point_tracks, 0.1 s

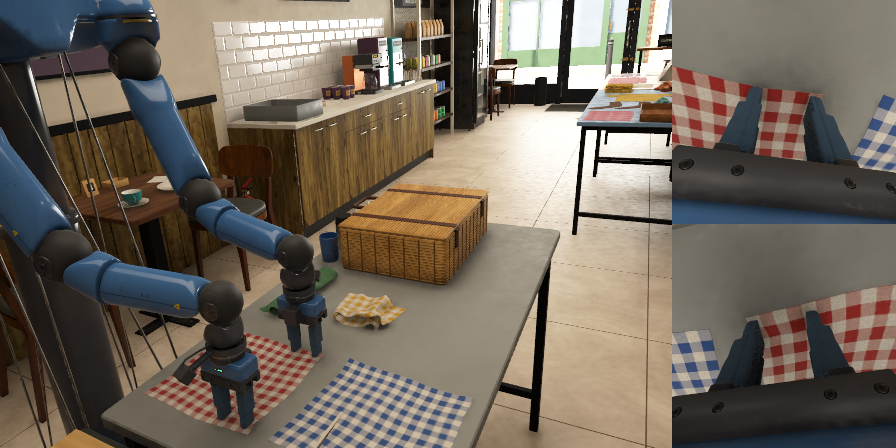R -182 345 932, 5 95 30, -87 -10 48, 43. L -65 268 1122, 8 94 34, 87 10 -48, 42. Base. Camera 1451, -7 -94 -34
0: (226.9, 355.4, 0.896)
1: (248.2, 418.5, 0.917)
2: (221.3, 408.8, 0.947)
10: (299.6, 296.8, 1.082)
11: (317.4, 348.9, 1.107)
12: (293.4, 342.8, 1.137)
base: (0.000, 0.000, 0.000)

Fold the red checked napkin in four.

0: (227.2, 358.0, 0.898)
1: (248.4, 420.9, 0.919)
2: (221.6, 411.2, 0.949)
10: (299.9, 298.7, 1.083)
11: (317.7, 350.6, 1.109)
12: (293.7, 344.6, 1.139)
